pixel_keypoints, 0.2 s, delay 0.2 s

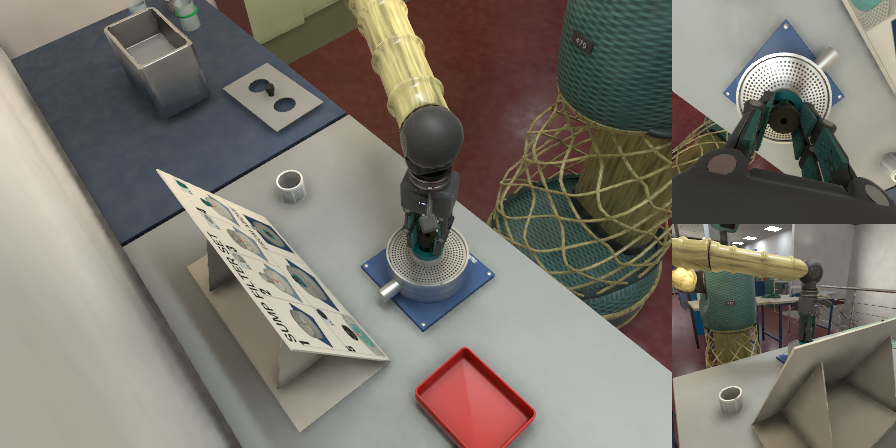R 160 19 920, 11 61 79, -91 -26 33, 35. Camera 875, -11 -61 -79

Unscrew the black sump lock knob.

R591445501608525495571504505
